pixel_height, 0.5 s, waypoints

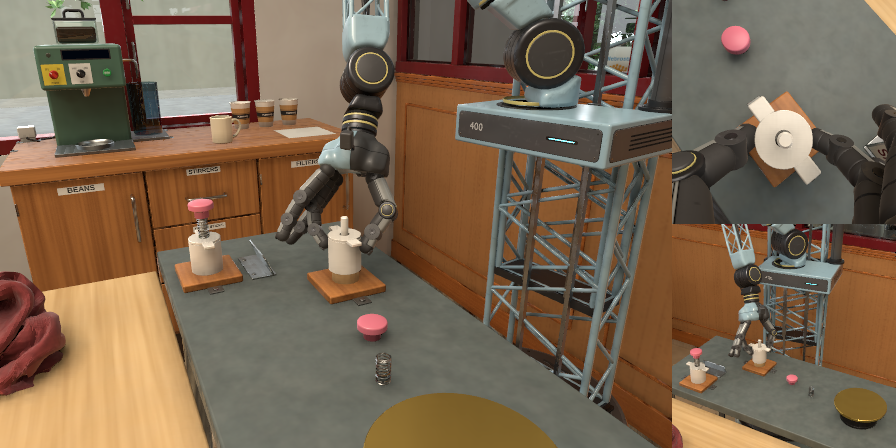R 9 309 782, -15 87 -47, -96 -2 27, 47, tips 0 -37 176, 30 95 176, 0 33 178, -30 102 174. Camera 393, -1 34 94, 100 2 0

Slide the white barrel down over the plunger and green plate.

R344245072500500500485t500514497i500500500m500478494r500506496
